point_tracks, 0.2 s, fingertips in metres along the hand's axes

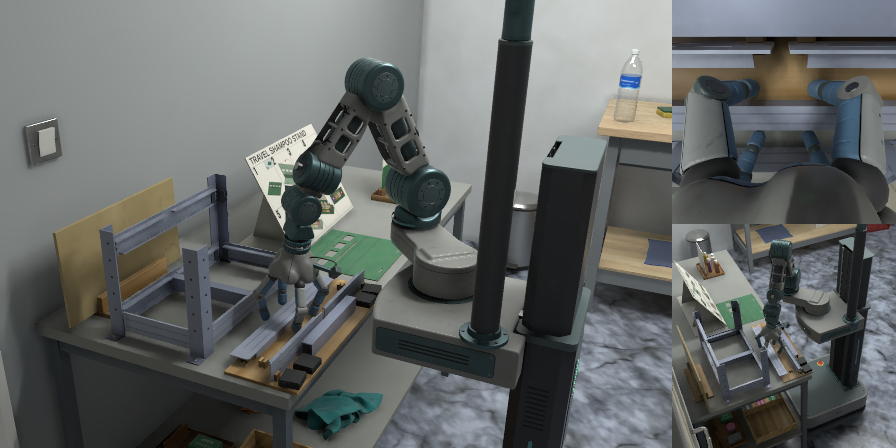R -104 195 1538, -12 90 42, -93 4 -36, 89, tips 0 -54 158, 53 0 157, 0 54 157, -54 0 158. Base. Camera 791, 1 -93 -38
0: (293.7, 263.5, 1.488)
1: (311.4, 308.4, 1.558)
2: (264.8, 312.5, 1.519)
3 thumb: (0.000, -0.054, 0.158)
4 index: (0.053, 0.000, 0.157)
5 middle: (0.000, 0.054, 0.157)
6 ring: (-0.054, 0.000, 0.158)
base: (0.000, 0.000, 0.000)

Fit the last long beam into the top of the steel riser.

0: (290.3, 262.7, 1.491)
1: (311.2, 307.8, 1.557)
2: (264.1, 313.6, 1.520)
3 thumb: (0.000, -0.055, 0.157)
5 middle: (0.000, 0.053, 0.157)
